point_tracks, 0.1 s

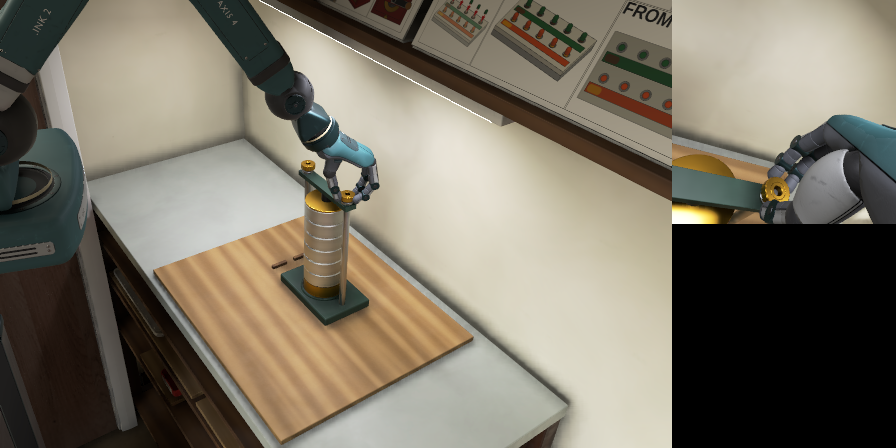R 20 -53 1190, -9 76 64, 98 -3 17, 17, tips 14 30 124, 24 63 125, 5 62 124. Base. Camera 928, 3 -82 -57
0: (353.4, 135.9, 1.113)
1: (336.0, 193.3, 1.187)
2: (356.6, 192.8, 1.193)
3: (0.014, 0.030, 0.124)
4: (0.024, 0.063, 0.125)
5: (0.005, 0.062, 0.124)
base: (0.000, 0.000, 0.000)

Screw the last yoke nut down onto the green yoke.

0: (352.0, 142.0, 1.100)
1: (340.0, 192.6, 1.189)
2: (352.6, 193.6, 1.189)
3: (0.018, 0.059, 0.112)
4: (0.022, 0.050, 0.120)
5: (0.006, 0.049, 0.118)
